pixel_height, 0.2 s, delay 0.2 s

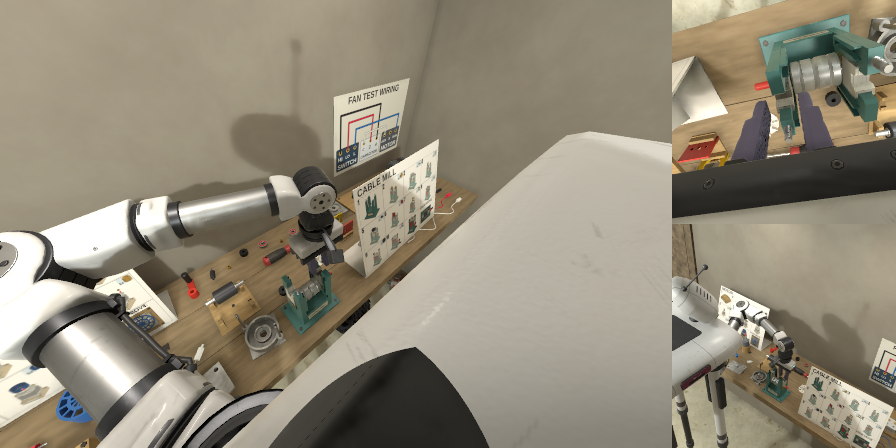R -41 450 325, -1 100 2, -75 0 -66, 29. Base. Camera 608, 0 69 72, 100 0 0

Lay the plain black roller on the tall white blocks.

R297249213500471500528 B500500500
